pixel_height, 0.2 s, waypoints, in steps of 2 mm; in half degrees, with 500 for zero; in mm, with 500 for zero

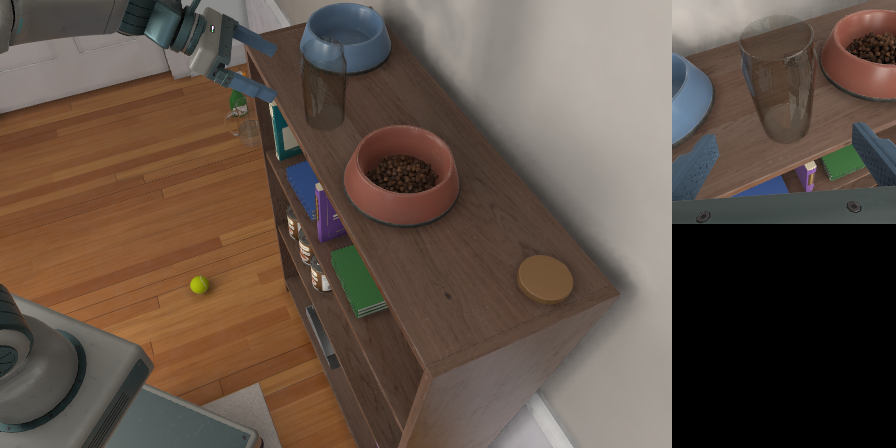R -115 529 712, 83 56 6, 7 0 -100, 110. Camera 1280, -1 80 60, 100 1 0

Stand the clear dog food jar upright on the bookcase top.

R248060385500500501500
